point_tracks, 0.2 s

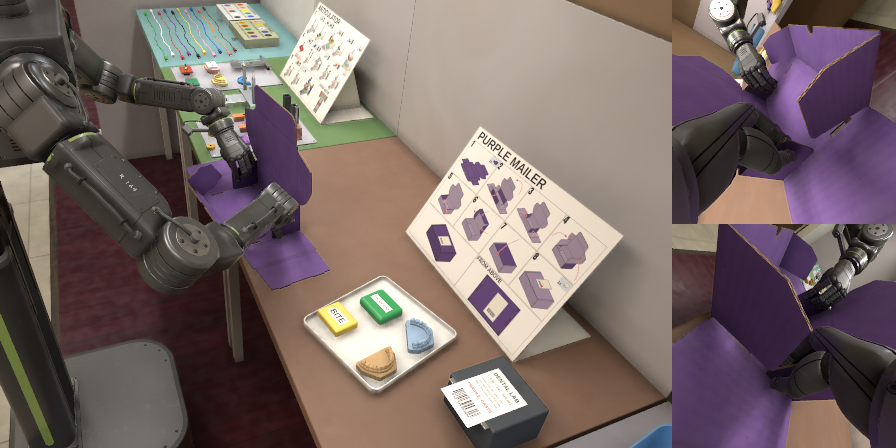R -136 18 1293, 21 63 75, -44 -62 65, 1, tips 12 30 105, 18 43 105, 4 44 106, -11 45 103, -24 47 92. L -252 -123 1434, 16 77 62, -54 -46 71, 0, tips 13 -33 103, 18 -43 106, 3 -44 105, -10 -45 101, -24 -46 92. Base. Camera 807, 6 -80 -59
0: (260.3, 196.7, 1.203)
1: (278.2, 233.8, 1.287)
2: (274.7, 228.0, 1.300)
3: (0.012, 0.030, 0.105)
4: (0.018, 0.043, 0.105)
5: (0.004, 0.044, 0.106)
6: (-0.011, 0.045, 0.103)
7: (-0.024, 0.047, 0.092)
10: (224.3, 135.0, 1.360)
11: (235.7, 173.8, 1.441)
12: (239.0, 176.9, 1.427)
13: (0.013, -0.033, 0.103)
14: (0.018, -0.043, 0.106)
15: (0.003, -0.044, 0.105)
16: (-0.010, -0.045, 0.101)
17: (-0.024, -0.046, 0.092)
base: (0.000, 0.000, 0.000)

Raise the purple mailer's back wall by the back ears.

0: (260.7, 199.3, 1.207)
1: (278.2, 236.1, 1.290)
2: (275.0, 230.7, 1.303)
3: (0.015, 0.053, 0.095)
4: (0.017, 0.035, 0.100)
5: (0.004, 0.038, 0.102)
6: (-0.010, 0.041, 0.101)
7: (-0.023, 0.045, 0.091)
10: (224.5, 135.3, 1.361)
11: (235.9, 174.1, 1.442)
12: (239.2, 177.2, 1.428)
13: (0.017, -0.061, 0.089)
14: (0.015, -0.023, 0.096)
15: (0.004, -0.037, 0.101)
16: (-0.010, -0.044, 0.101)
17: (-0.023, -0.045, 0.091)
